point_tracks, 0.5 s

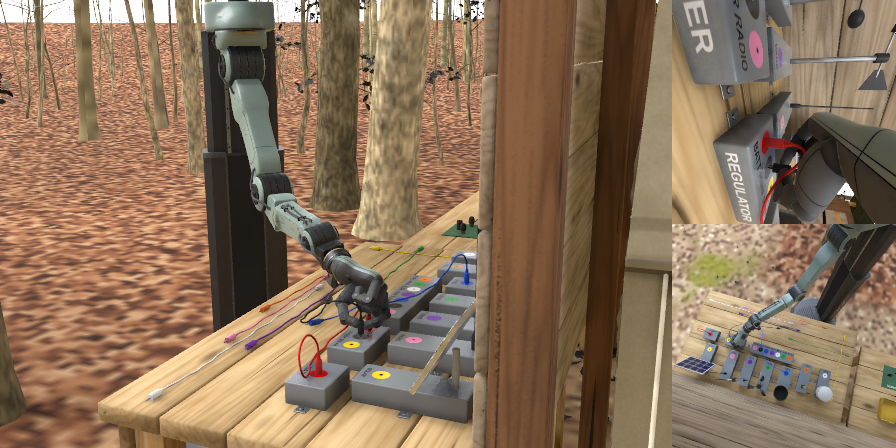R 53 218 1523, -15 77 -62, 96 -5 -29, 0, tips 20 42 129, 25 67 133, 8 54 77, -13 51 68. Base. Camera 625, -2 -97 -23
0: (367.1, 279.5, 1.597)
1: (355.8, 326.3, 1.526)
2: (364.9, 326.2, 1.520)
3: (0.020, 0.042, 0.129)
4: (0.025, 0.067, 0.133)
5: (0.008, 0.054, 0.077)
6: (-0.013, 0.051, 0.068)
base: (0.000, 0.000, 0.000)

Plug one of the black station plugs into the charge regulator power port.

0: (363.9, 281.2, 1.594)
1: (356.5, 331.1, 1.531)
2: (365.5, 330.2, 1.524)
3: (0.025, 0.068, 0.113)
4: (0.031, 0.040, 0.112)
5: (0.008, 0.054, 0.076)
6: (-0.013, 0.051, 0.067)
